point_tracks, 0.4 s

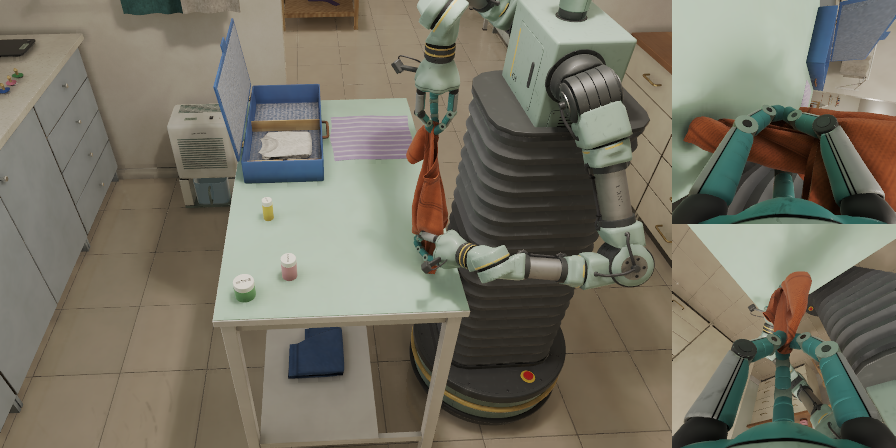R 208 -213 1158, 3 78 63, 88 -32 35, 0, tips 0 -4 147, 3 9 147, -10 4 149. L 215 42 1374, -56 -20 81, -60 -57 -56, 0, tips 0 5 147, 5 -3 148, -9 -7 148. Base. Camera 1855, -1 -75 -66
0: (436.9, 71.0, 1.083)
1: (427.9, 125.4, 1.155)
2: (435.6, 123.1, 1.162)
3: (0.000, -0.004, 0.147)
4: (0.003, 0.009, 0.147)
5: (-0.010, 0.004, 0.149)
10: (453.6, 250.5, 1.278)
11: (417.0, 237.1, 1.369)
12: (421.0, 241.4, 1.380)
13: (0.000, 0.005, 0.147)
14: (0.005, -0.003, 0.148)
15: (-0.009, -0.007, 0.148)
base: (0.000, 0.000, 0.000)

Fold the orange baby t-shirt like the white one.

0: (412.9, 66.0, 1.134)
1: (396.6, 121.1, 1.197)
2: (422.4, 113.5, 1.222)
3: (0.000, 0.027, 0.123)
4: (-0.030, -0.016, 0.110)
5: (0.031, -0.018, 0.109)
10: (455.5, 245.3, 1.268)
11: (413.6, 232.1, 1.354)
12: (430.1, 247.9, 1.386)
13: (0.000, -0.026, 0.123)
14: (-0.034, 0.020, 0.108)
15: (0.031, 0.018, 0.109)
